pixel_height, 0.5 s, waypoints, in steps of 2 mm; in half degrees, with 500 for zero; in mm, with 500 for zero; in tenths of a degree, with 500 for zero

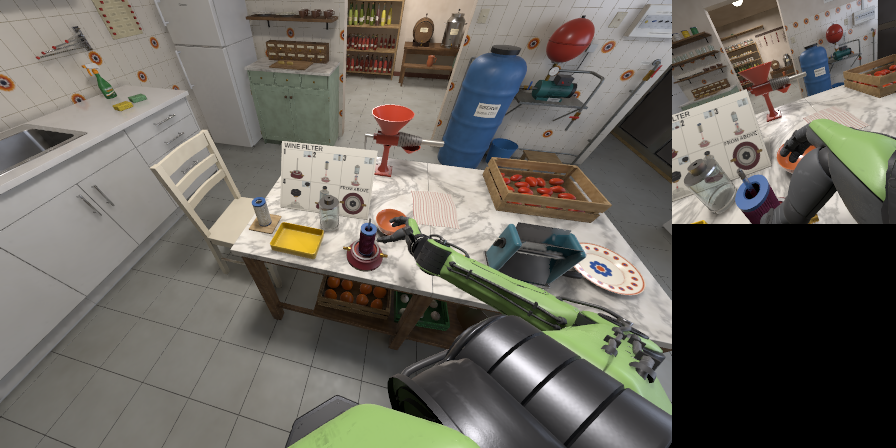R 167 565 490, -61 64 46, 61 1 79, 74, tips 15 2 125, 24 91 126, 7 91 125, -10 40 66. Base. Camera 1566, 0 74 68, 100 0 0

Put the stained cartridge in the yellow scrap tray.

R379231489500505499489t500507500i500494500m500493500r501500500 B500500500
